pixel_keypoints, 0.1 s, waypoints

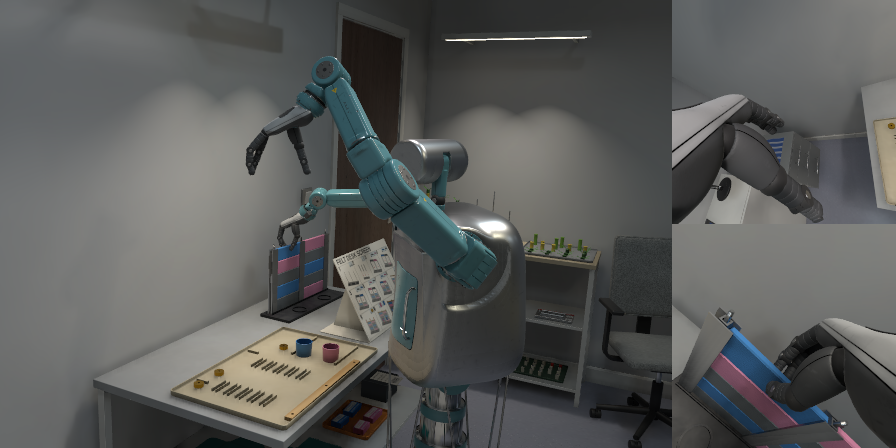R -178 86 2230, -8 98 17, -91 -14 39, 12, tips 17 35 123, 22 62 124, 5 61 122. L -121 -119 1285, -3 98 19, 99 0 16, 96, tips 15 12 123, 21 -106 124, 4 -106 125. Base. Camera 750, 4 -98 -18

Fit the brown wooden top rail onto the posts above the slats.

R454486499458534498446531501t499490501i499507501m500507502 L444332500470417500416416500 B500500500
